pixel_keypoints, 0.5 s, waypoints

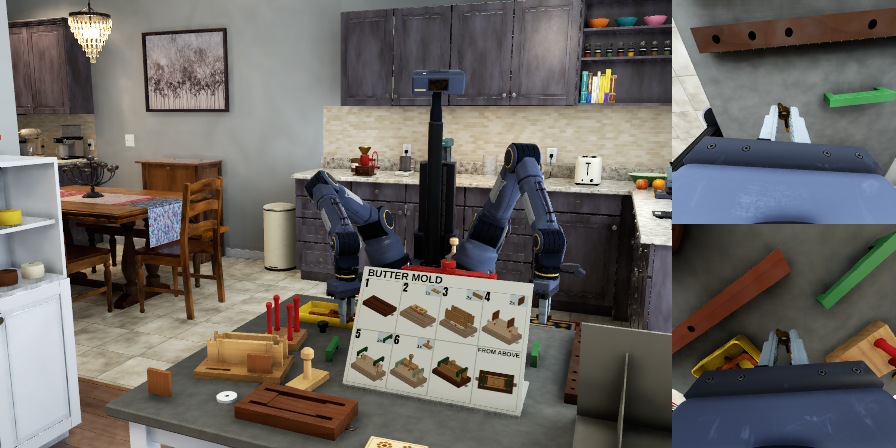R 31 276 1815, 1 98 18, -80 11 -59, 16. L 594 269 1778, -1 98 18, -55 15 -82, 16. Base. Camera 669, 0 -98 -18

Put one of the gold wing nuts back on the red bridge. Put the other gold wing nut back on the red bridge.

R519534490519592490519596491 L692516476691580479688578474
